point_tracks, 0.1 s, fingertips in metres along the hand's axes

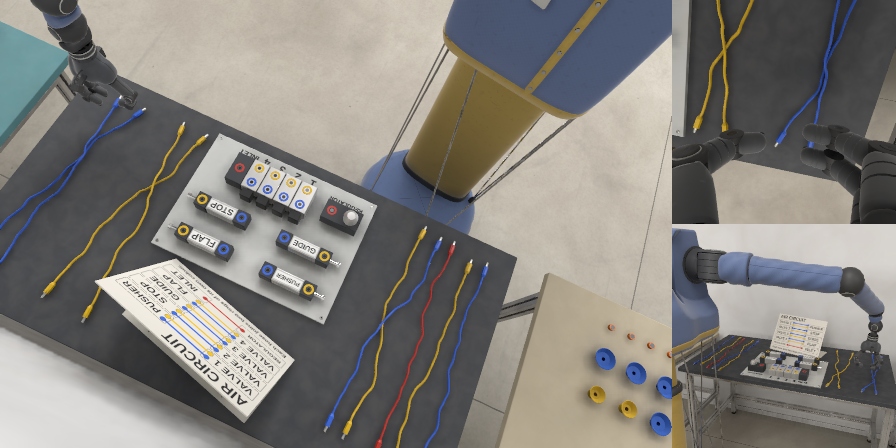R -600 -328 1235, -7 39 92, -96 -29 5, 40, tips 0 -32 159, 15 31 160, -15 31 160. Base. Camera 1251, 10 -32 -94
0: (93.6, 69.8, 1.125)
1: (122.3, 104.1, 1.233)
2: (101.3, 98.0, 1.236)
3 thumb: (0.000, -0.032, 0.159)
4 index: (0.015, 0.031, 0.160)
5 middle: (-0.015, 0.031, 0.160)
base: (0.000, 0.000, 0.000)

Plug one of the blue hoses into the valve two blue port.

0: (92.0, 73.1, 1.161)
1: (119.5, 103.9, 1.273)
2: (99.6, 96.0, 1.275)
